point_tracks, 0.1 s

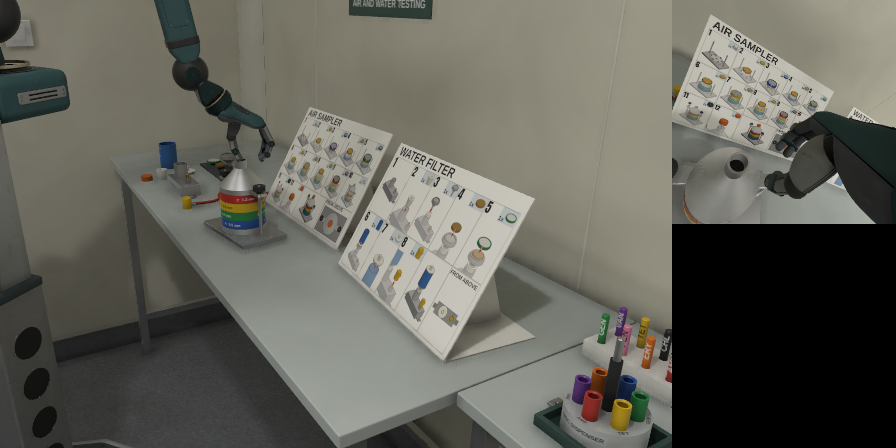R -202 -162 1408, 0 87 50, 98 -9 16, 36, tips 15 21 124, 24 72 125, 7 73 125. Base. Camera 1412, 0 -93 -36
0: (245.6, 105.3, 1.348)
1: (237.3, 155.1, 1.403)
2: (261.2, 153.4, 1.412)
3: (0.015, 0.021, 0.124)
4: (0.024, 0.072, 0.125)
5: (0.007, 0.073, 0.125)
base: (0.000, 0.000, 0.000)

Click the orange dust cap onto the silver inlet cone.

0: (234.4, 94.9, 1.382)
1: (226.8, 145.3, 1.430)
2: (249.8, 142.5, 1.446)
